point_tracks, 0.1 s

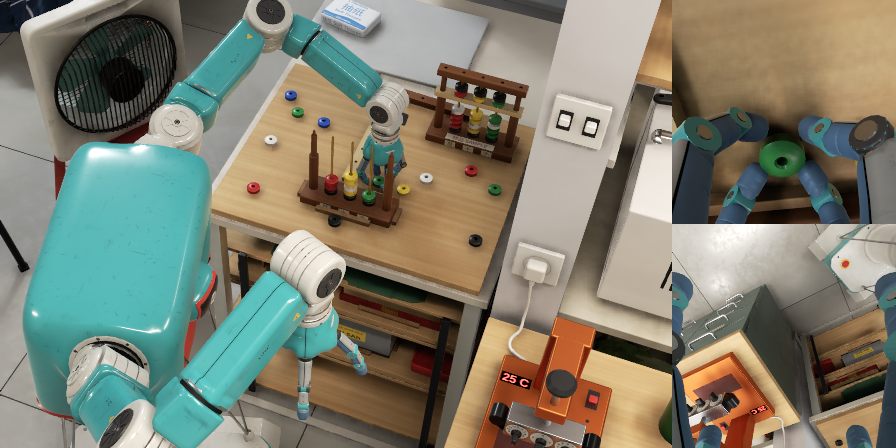R -39 190 1353, -2 65 76, 6 -76 65, 126, tips 0 -73 123, 72 0 123, 0 72 123, -72 0 123. L 96 -98 2158, -3 65 76, 96 -20 21, 32, tips 0 21 123, 22 0 123, 0 -24 123, -22 0 123. Base. Camera 2349, 3 -65 -76
0: (306.8, 311.8, 1.262)
1: (302.1, 411.3, 1.306)
2: (310.6, 319.4, 1.401)
3: (0.000, -0.073, 0.123)
4: (0.072, 0.000, 0.123)
5: (0.000, 0.072, 0.123)
6: (-0.072, 0.000, 0.123)
10: (383.3, 137.3, 2.067)
11: (391.0, 175.1, 2.163)
12: (368.3, 179.6, 2.152)
13: (0.000, 0.021, 0.123)
14: (0.022, 0.000, 0.123)
15: (0.000, -0.024, 0.123)
16: (-0.022, 0.000, 0.123)
base: (0.000, 0.000, 0.000)

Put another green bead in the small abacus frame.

10: (383.2, 137.6, 2.068)
11: (389.0, 175.7, 2.163)
12: (370.0, 179.4, 2.154)
13: (0.000, 0.016, 0.123)
14: (0.017, 0.000, 0.123)
15: (0.000, -0.020, 0.123)
16: (-0.017, 0.000, 0.123)
